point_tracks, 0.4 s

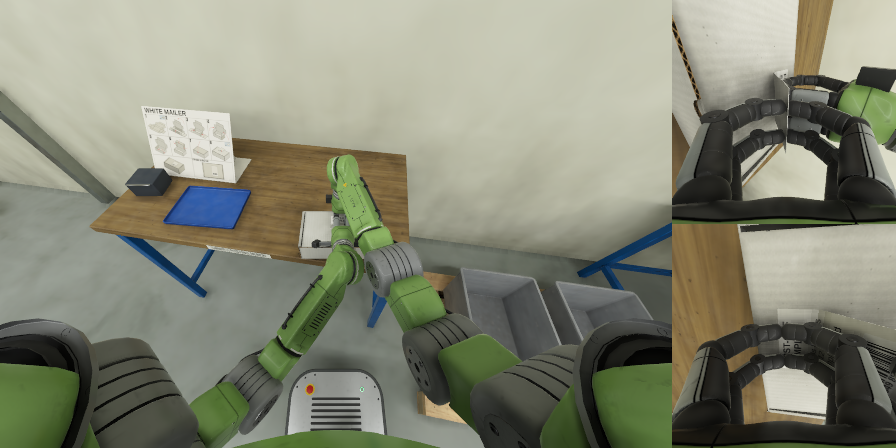R 19 -23 846, 0 50 86, 0 86 -50, 0, tips 18 -8 130, 18 5 130, -18 6 130, -18 -6 130. L 20 10 767, 0 -38 93, 0 -93 -38, 0, tips 18 9 131, 18 -6 131, -18 -6 131, -18 8 131. Base. Head 0 52. Camera 731, 0 -61 -79
0: (340.8, 197.8, 0.742)
1: (340.0, 214.7, 0.851)
2: (340.0, 219.2, 0.841)
3: (0.018, -0.008, 0.130)
4: (0.018, 0.005, 0.130)
5: (-0.018, 0.006, 0.130)
6: (-0.018, -0.006, 0.130)
10: (341.8, 241.9, 0.656)
11: (340.9, 223.1, 0.763)
12: (340.8, 228.5, 0.771)
13: (0.018, 0.009, 0.131)
14: (0.018, -0.006, 0.131)
15: (-0.018, -0.006, 0.131)
16: (-0.018, 0.008, 0.131)
base: (0.000, 0.000, 0.000)
head: (0.000, 0.907)

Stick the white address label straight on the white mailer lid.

0: (341.2, 198.5, 0.743)
1: (340.4, 215.0, 0.852)
2: (340.4, 219.6, 0.842)
3: (0.018, -0.006, 0.129)
4: (0.018, 0.002, 0.129)
5: (-0.018, 0.005, 0.129)
6: (-0.018, -0.004, 0.129)
10: (341.8, 242.2, 0.657)
11: (340.8, 221.9, 0.762)
12: (340.7, 230.3, 0.774)
13: (0.018, 0.014, 0.130)
14: (0.018, -0.013, 0.131)
15: (-0.018, -0.014, 0.130)
16: (-0.018, 0.014, 0.131)
